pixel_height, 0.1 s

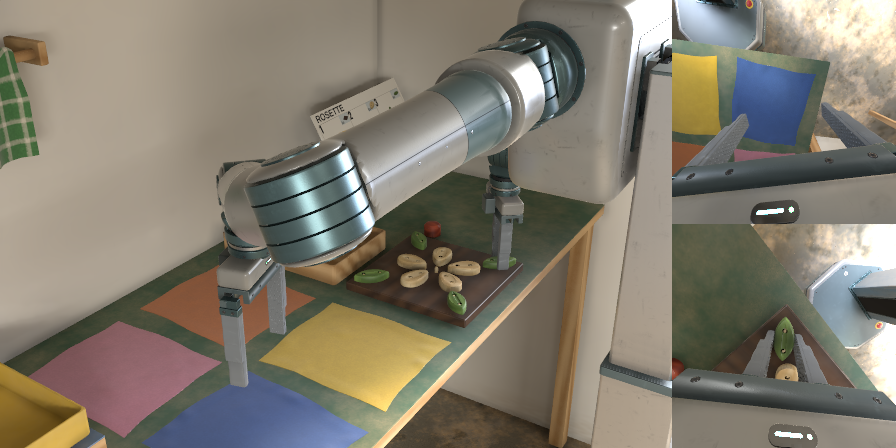R 348 853 1602, 0 100 1, 10 0 -100, 35. L -128 669 989, 0 100 0, -33 0 -94, 128. Base. Camera 890, -1 43 90, 100 2 0

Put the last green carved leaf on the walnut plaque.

R499258037500501500512 L258349222
